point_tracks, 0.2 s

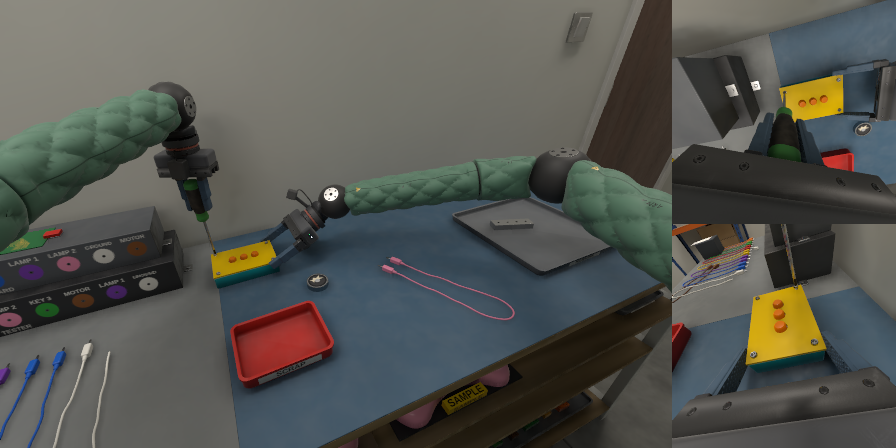R -167 69 788, -79 61 -4, -39 -45 81, 100. L -307 -44 697, 4 87 50, 100 0 -7, 29. Base. Camera 487, -4 -86 -51
0: (306.9, 221.5, 0.794)
1: (274.7, 263.2, 0.740)
2: (264.4, 238.8, 0.837)
10: (183.0, 151.1, 0.637)
11: (208.8, 203.4, 0.695)
12: (187.6, 203.5, 0.699)
base: (0.000, 0.000, 0.000)

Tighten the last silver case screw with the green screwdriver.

0: (306.9, 221.5, 0.794)
1: (274.1, 261.8, 0.745)
2: (264.9, 239.8, 0.832)
10: (181.8, 152.0, 0.637)
11: (201.6, 205.5, 0.691)
12: (193.0, 202.6, 0.706)
